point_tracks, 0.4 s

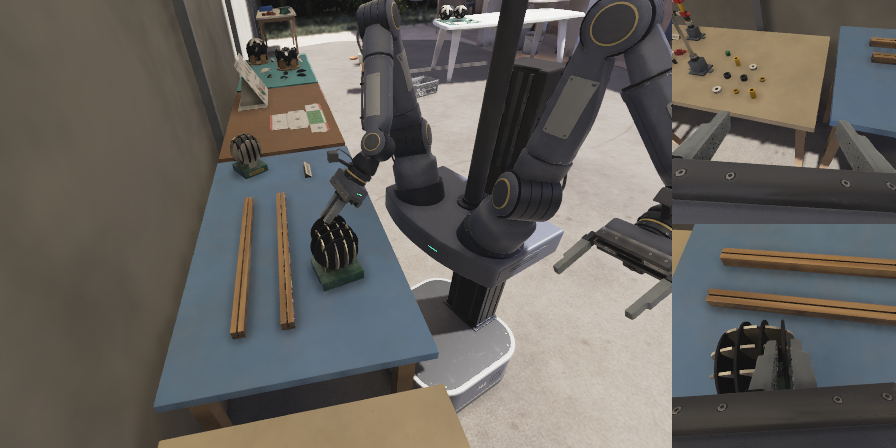R -23 -20 885, -56 77 30, -36 -55 75, 13. L 426 103 551, -76 65 2, -36 -44 82, 110. Base. Camera 694, -7 -79 -61
0: (352.7, 178.8, 0.849)
1: (328.5, 218.8, 0.872)
2: (324.3, 212.2, 0.897)
10: (650.1, 238.1, 0.548)
11: (557.7, 263.9, 0.604)
12: (636.7, 311.6, 0.498)
base: (0.000, 0.000, 0.000)

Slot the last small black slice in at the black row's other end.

0: (351.7, 169.8, 0.838)
1: (327.3, 210.7, 0.861)
2: (323.0, 204.1, 0.886)
10: (650.1, 238.1, 0.548)
11: (557.7, 263.9, 0.604)
12: (636.7, 311.5, 0.498)
